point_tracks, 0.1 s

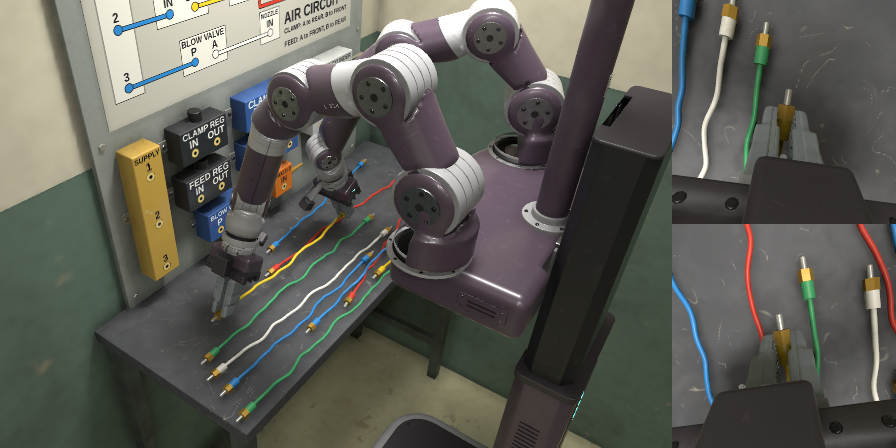R 22 -34 1436, 21 53 82, 82 36 -45, 13. L -218 163 1155, -27 93 24, -82 -35 45, 13. Base. Camera 1693, 3 -81 -59
0: (333.4, 179.5, 1.338)
1: (338.5, 206.6, 1.443)
2: (349.8, 211.5, 1.428)
10: (236.8, 249.9, 1.126)
11: (216.5, 303.3, 1.163)
12: (229.1, 310.4, 1.148)
base: (0.000, 0.000, 0.000)

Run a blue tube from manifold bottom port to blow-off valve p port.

0: (343.8, 168.8, 1.343)
1: (350.7, 197.5, 1.445)
2: (357.6, 200.3, 1.436)
10: (249.5, 236.7, 1.131)
11: (231.5, 291.8, 1.164)
12: (239.2, 296.0, 1.155)
